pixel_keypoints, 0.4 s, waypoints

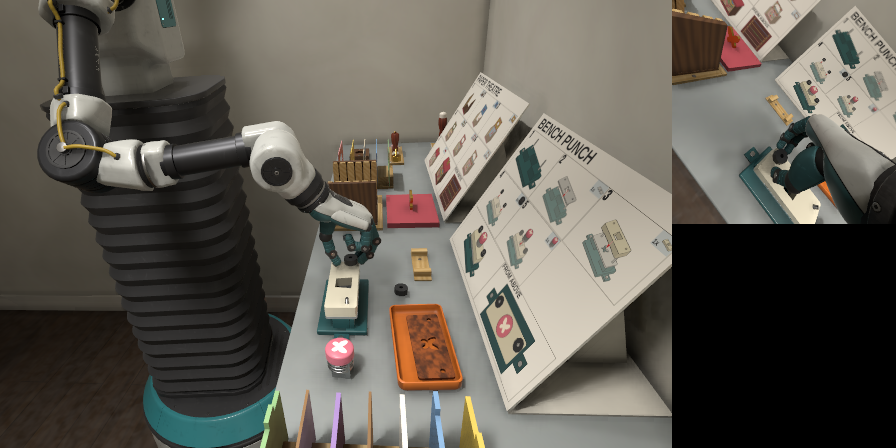R 22 57 717, 6 89 46, 96 -17 21, 27, tips 15 25 124, 23 68 125, 6 67 125, -10 40 66, -22 39 59. Base. Camera 460, -7 -88 -47

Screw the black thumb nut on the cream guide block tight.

R509453496507555485517539510t500505500i500496500m500495500r500500500l500500500 B500500500
